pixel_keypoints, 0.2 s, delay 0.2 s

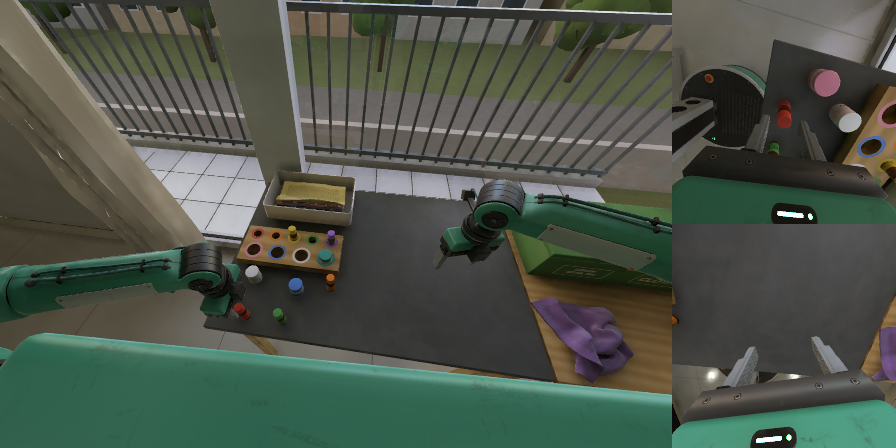R 295 93 613, 0 61 79, 99 -12 9, 80. L -258 209 638, 0 62 79, 8 -78 61, 42. Base. Head 5 52. Camera 722, 0 -61 -79

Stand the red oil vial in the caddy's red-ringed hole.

R638512500 L388597534 B500500500
